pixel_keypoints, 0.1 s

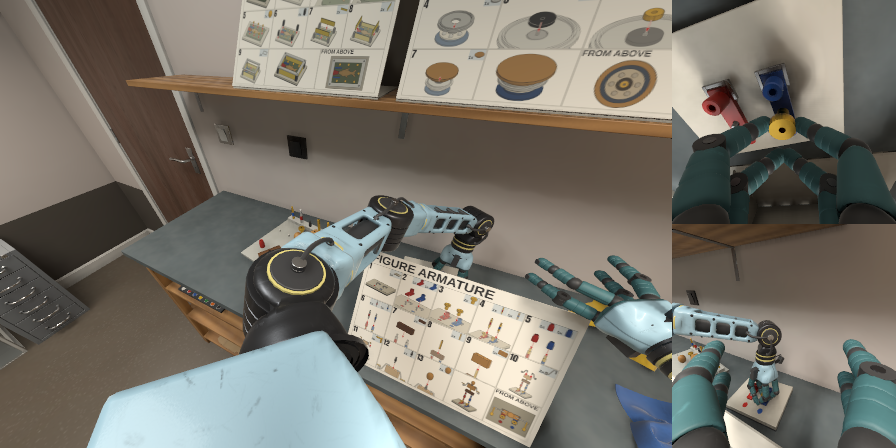R 427 84 400, -4 -56 83, 100 -3 3, 112, tips 19 -66 131, 19 66 131, -19 66 131, -19 -66 131. L 343 183 710, -13 86 48, 81 38 -45, 20, tips 18 16 130, 19 -19 130, -19 -5 130, -19 5 130. Base. Head 72 38. Camera 653, 0 -78 -62

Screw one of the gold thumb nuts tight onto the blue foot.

R820667497t500500500i500500500m500500500r500500500 L622540494609588502602581497t500480491i501534481m500530478r500470478 B500500500
